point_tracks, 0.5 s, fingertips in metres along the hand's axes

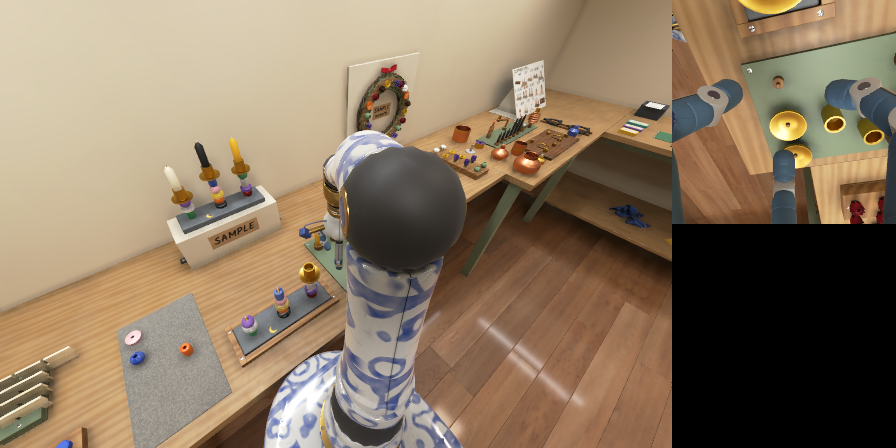R 11 77 692, 0 72 69, 8 -69 72, 64, tips 0 -40 147, 34 20 146, -35 20 146. Base. Camera 682, 0 -72 -69
0: (339.5, 218.8, 0.608)
1: (338.1, 264.5, 0.662)
2: (340.2, 240.2, 0.722)
3 thumb: (0.000, -0.040, 0.147)
4 index: (0.034, 0.020, 0.146)
5 middle: (-0.035, 0.020, 0.146)
base: (0.000, 0.000, 0.000)

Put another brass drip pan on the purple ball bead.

0: (353.9, 223.5, 0.647)
1: (357.3, 265.7, 0.702)
2: (347.0, 243.3, 0.759)
